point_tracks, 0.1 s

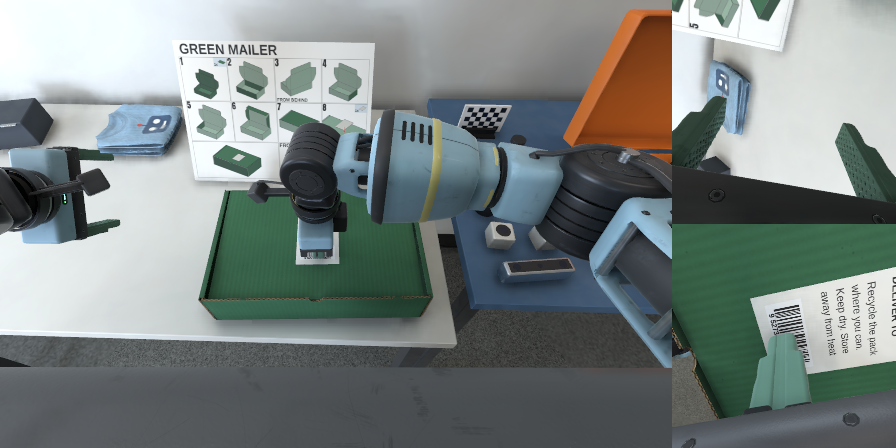R -30 46 570, -1 59 81, -2 -81 59, 0. L -351 -50 503, 1 -16 99, -1 99 16, 90. Base. Head 0 54. Camera 1377, 0 -58 -81
0: (315.0, 206.0, 0.473)
1: (317.6, 254.6, 0.564)
2: (317.7, 244.7, 0.576)
10: (33.1, 196.6, 0.385)
11: (108.4, 225.5, 0.512)
12: (100.8, 153.0, 0.494)
base: (0.000, 0.000, 0.000)
head: (0.001, 0.947)

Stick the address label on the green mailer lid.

0: (314.8, 207.8, 0.474)
1: (317.3, 256.1, 0.565)
2: (317.4, 246.1, 0.577)
10: (33.5, 196.6, 0.385)
11: (108.6, 225.4, 0.513)
12: (101.1, 153.1, 0.494)
head: (0.001, 0.944)
